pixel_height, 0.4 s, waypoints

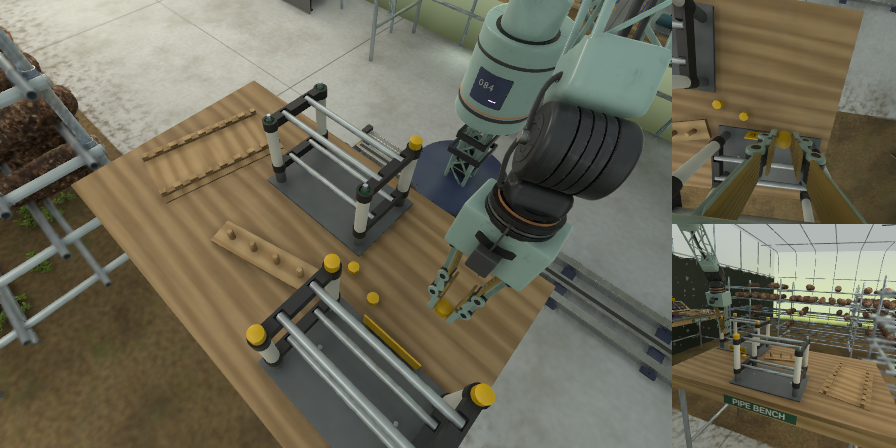R 205 588 200, -12 98 -15, 73 -1 -69, 26. Camera 777, 1 85 53, 100 -1 0

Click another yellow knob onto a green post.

R406226254502500499474
